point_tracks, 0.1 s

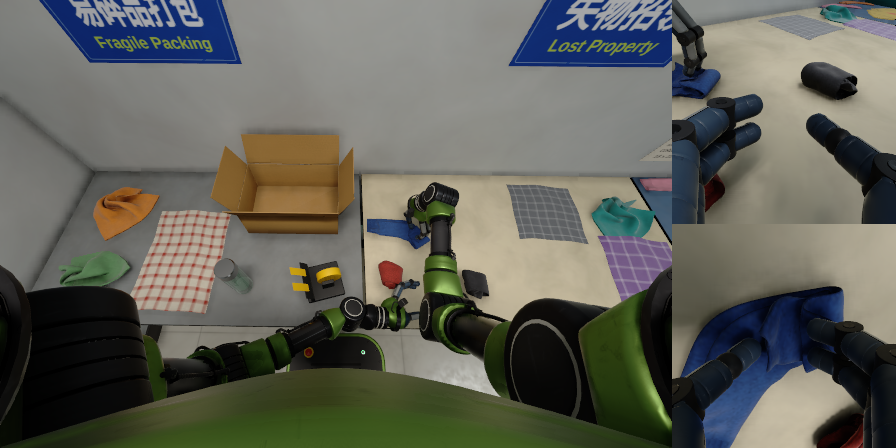R 292 22 979, 12 64 76, 49 63 -60, 33, tips 0 -26 145, 12 25 146, -12 24 147. L 256 211 818, 78 -40 48, 59 71 -38, 32, tips 0 25 146, 12 -24 147, -12 -24 147. Base. Head 0 62. Camera 1712, 0 -47 -88
0: (418.5, 206.6, 0.888)
1: (409.8, 224.4, 0.995)
2: (419.5, 233.7, 0.963)
3: (0.000, -0.026, 0.145)
4: (0.012, 0.025, 0.146)
5: (-0.012, 0.024, 0.147)
10: (392.0, 313.7, 0.760)
11: (424.6, 298.6, 0.809)
12: (412.6, 285.0, 0.828)
13: (0.000, 0.025, 0.146)
14: (0.012, -0.024, 0.147)
15: (-0.012, -0.024, 0.147)
base: (0.000, 0.000, 0.000)
head: (0.000, 1.084)

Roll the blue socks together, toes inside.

0: (422.1, 210.1, 0.877)
1: (409.1, 222.4, 0.993)
2: (418.3, 233.2, 0.970)
5: (-0.012, 0.025, 0.147)
10: (392.0, 313.6, 0.761)
11: (424.6, 298.7, 0.809)
12: (412.5, 284.9, 0.828)
13: (0.000, 0.026, 0.146)
15: (-0.012, -0.024, 0.146)
head: (0.003, 1.083)
